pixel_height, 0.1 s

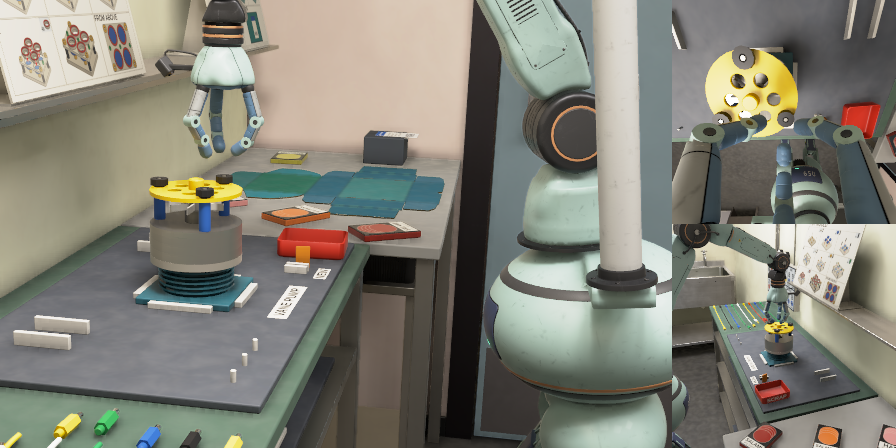R -162 237 1390, 0 100 0, 66 0 75, 32, tips 0 -31 145, 18 11 144, -18 10 144. Base. Camera 465, 1 24 97, 100 -3 0

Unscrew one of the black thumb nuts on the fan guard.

R220152219500550501485t500506498i499499499m501499499 B500500500
